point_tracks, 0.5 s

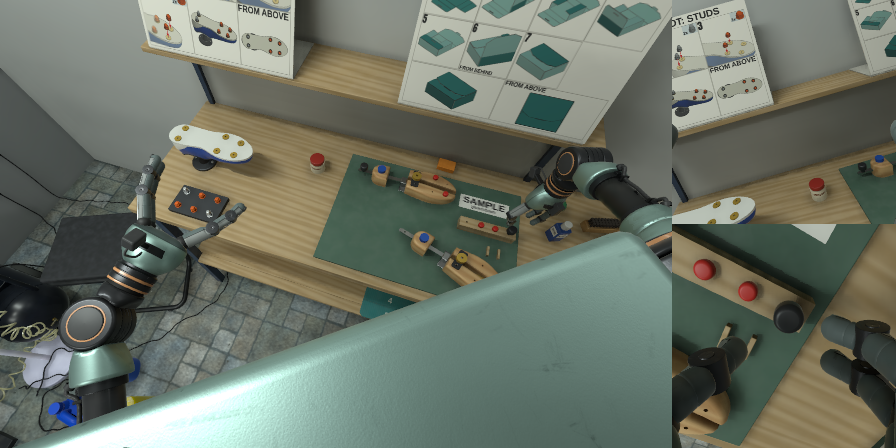R 497 -12 850, -1 47 89, 98 -18 10, 44, tips 0 -31 145, 12 30 147, -12 30 147. L -229 -58 523, 43 -84 33, 87 48 9, 126, tips 0 75 145, 12 -74 147, -12 -74 147. Base. Camera 863, 0 -47 -88
0: (548.1, 194.1, 0.744)
1: (510.2, 220.8, 0.847)
2: (532.2, 216.5, 0.853)
3: (0.000, -0.031, 0.145)
4: (0.012, 0.030, 0.147)
5: (-0.012, 0.030, 0.147)
10: (150.3, 251.4, 0.484)
11: (235.7, 209.5, 0.530)
12: (154.7, 165.7, 0.517)
13: (0.000, 0.075, 0.145)
14: (0.012, -0.074, 0.147)
15: (-0.012, -0.074, 0.147)
base: (0.000, 0.000, 0.000)

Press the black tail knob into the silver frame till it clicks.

0: (545.9, 196.7, 0.753)
1: (508.9, 222.9, 0.856)
2: (530.7, 218.6, 0.862)
5: (-0.012, 0.030, 0.146)
10: (149.8, 251.8, 0.484)
11: (235.2, 209.7, 0.530)
12: (154.2, 166.0, 0.517)
